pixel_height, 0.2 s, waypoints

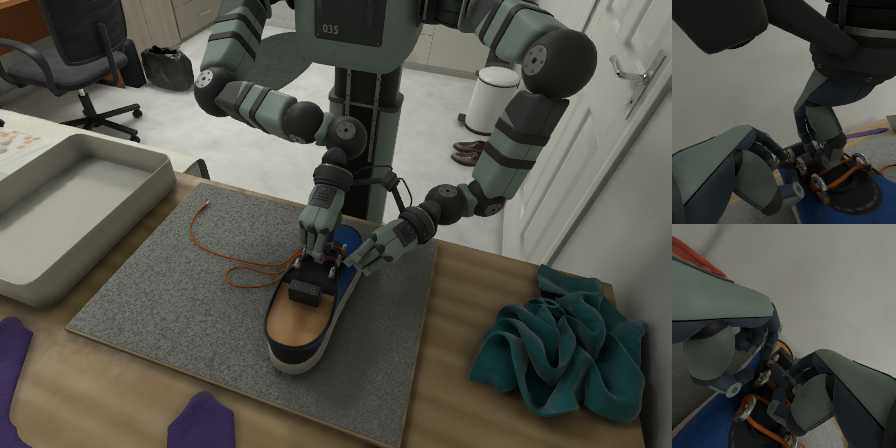R -7 484 402, -6 94 -33, -37 -33 -87, 0, tips 15 31 91, 16 45 92, 5 37 56, -8 35 49. L 31 478 389, -78 59 -21, 26 61 75, 7, tips 14 -25 91, 15 -53 91, 6 -36 62, -8 -34 55. Base. Camera 582, 2 71 71, 100 -3 0

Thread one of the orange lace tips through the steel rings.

R326259098499501499500t501504498i501496498m500500500r500500500 L344263101496497497501t500500500i500500500m500500499r500499500 B500500500
